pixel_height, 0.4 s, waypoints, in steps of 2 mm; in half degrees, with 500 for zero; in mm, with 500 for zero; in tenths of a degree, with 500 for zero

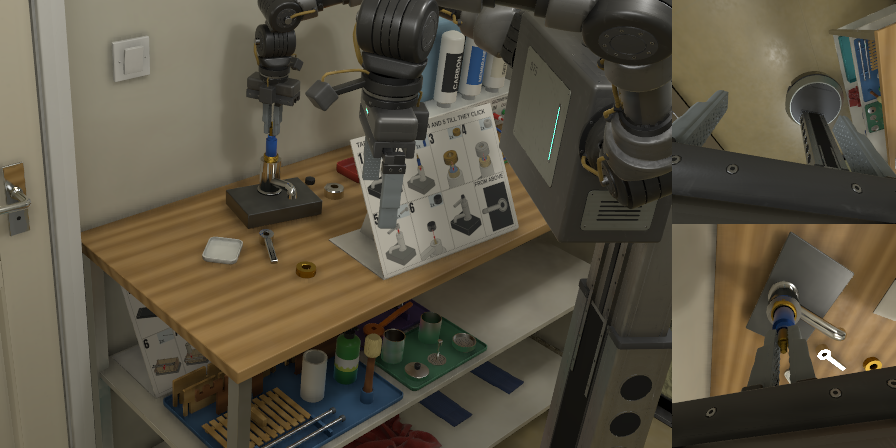R -80 871 1940, 0 100 0, 94 0 -33, 11. L 91 519 989, 0 100 0, -12 0 99, 110. Base. Camera 1890, 4 50 87, 100 -8 0

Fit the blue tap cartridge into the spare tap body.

R271139495500500500489 L378192686 B500500500
